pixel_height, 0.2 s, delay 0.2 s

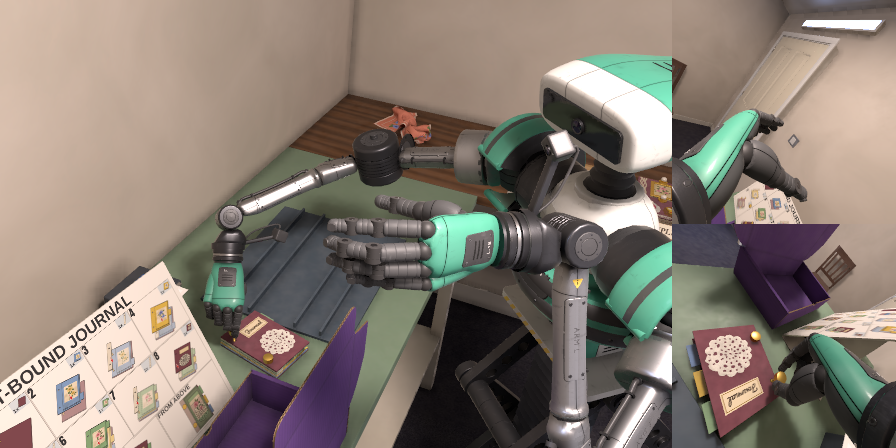R -148 917 968, 0 100 0, 5 0 -100, 7, tips 15 30 124, 16 60 126, 7 44 66, -10 42 58, -21 41 53. L 51 370 564, -89 11 44, 45 22 86, 96, tips 15 12 123, 21 -106 124, 4 -106 125, -13 -107 122, -28 -104 102. Base. Camera 979, 3 56 83, 100 -6 0

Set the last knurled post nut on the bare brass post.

R234330054500500500493t500505499i501495499m500500500r500500500l500500500 L363215610
